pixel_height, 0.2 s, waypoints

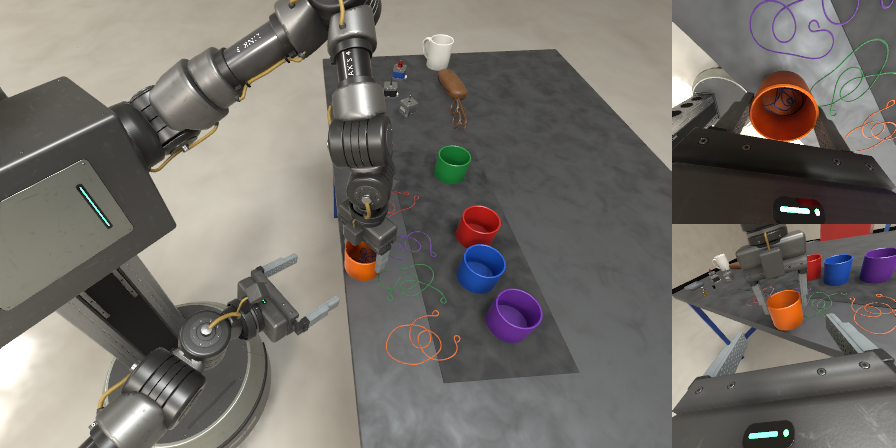R -50 590 349, 73 25 64, 66 0 -75, 110. L 55 632 441, 0 100 1, 66 0 -75, 80. Camera 679, 0 77 63, 100 1 0

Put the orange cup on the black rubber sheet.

R310280088 L363251047500500500493
